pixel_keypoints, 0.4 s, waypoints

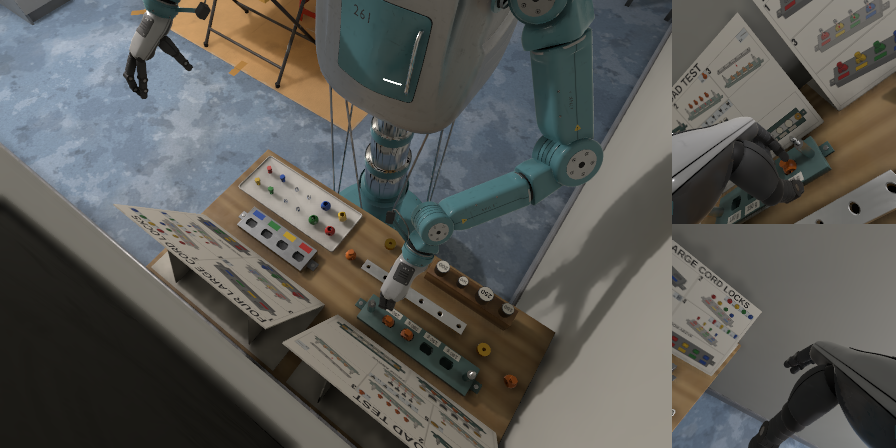R -375 -318 891, 1 47 88, -74 60 -31, 96, tips 15 -12 123, 21 106 124, 4 106 125. L 124 164 929, 0 47 88, 48 -77 41, 19, tips 15 -23 124, 15 -70 125, 6 -43 74. Base. Camera 974, -1 -47 -88

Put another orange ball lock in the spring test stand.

R306210500352264500306302500 L547518550542542544542560546t500500500i500500500m500500499 B500500500
